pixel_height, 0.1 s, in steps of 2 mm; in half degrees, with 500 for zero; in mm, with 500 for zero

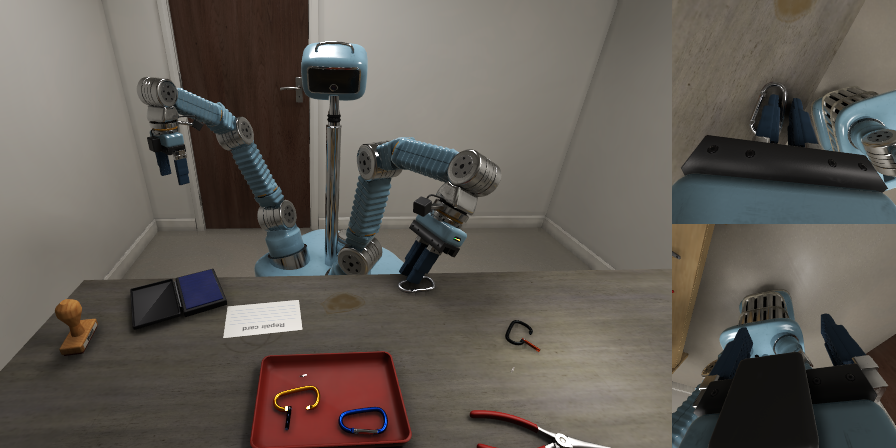R -451 361 955, 0 100 0, -75 0 66, 94. L 160 412 575, -44 88 -19, -40 0 92, 17. Camera 1312, 1 47 88, 100 -3 0

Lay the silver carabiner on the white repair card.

R173174476 L410275447500500500500
